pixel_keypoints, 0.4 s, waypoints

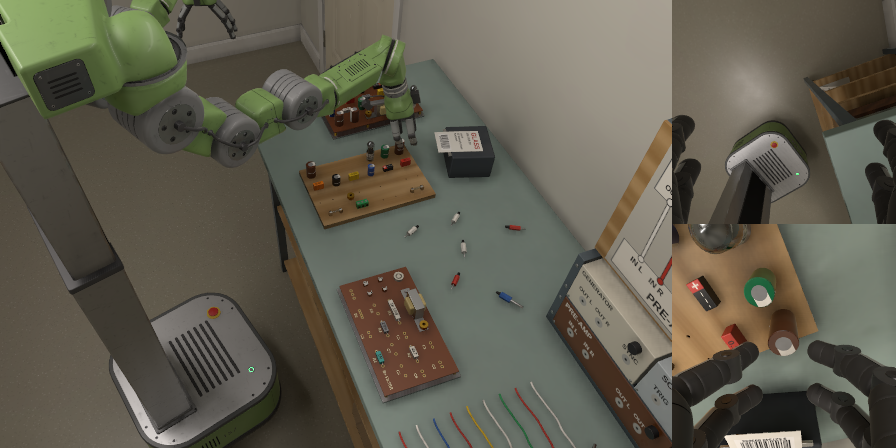R 185 -232 1544, 26 62 74, 4 -78 63, 35, tips 19 -26 147, 18 25 147, -18 26 147, -18 -25 147. L -361 -541 1653, 1 63 78, 100 2 -2, 126, tips 18 74 147, 18 -74 147, -18 -74 147, -18 74 147. Base. Camera 1124, -1 -63 -77

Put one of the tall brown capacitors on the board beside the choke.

R561322509569386507569362510t500500500i500500500m500500500r500501500 L363152500 B500500500
